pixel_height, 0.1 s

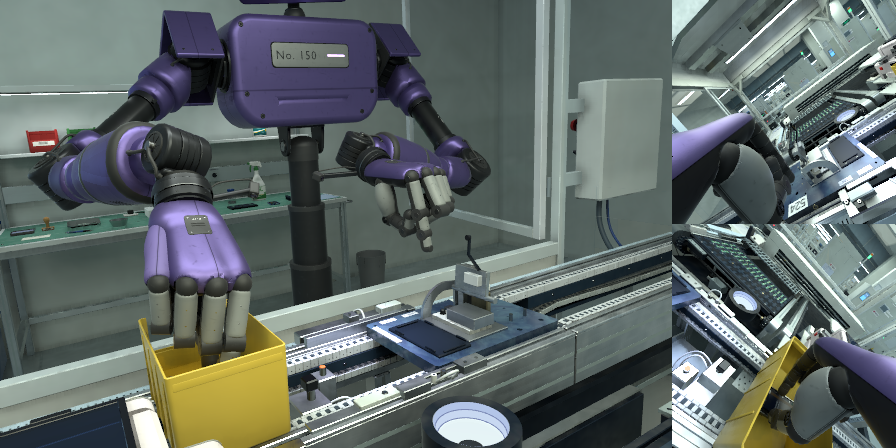R -198 325 647, -12 99 -5, 49 2 -87, 16, tips 27 54 217, 28 113 219, 11 78 110, -17 75 98, -38 73 89. L 178 252 1008, 26 88 -39, -50 47 73, 0, tips 37 -77 140, 30 -84 218, 11 -76 130, -17 -70 116, -39 -68 104. Camera 397, -1 19 98, 100 7 0

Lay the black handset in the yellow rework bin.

R216371061499500500485t503528491i504472491m500500500r500500500l501500501 L425241146t500500500i500500500m500500500r500500500l501500500
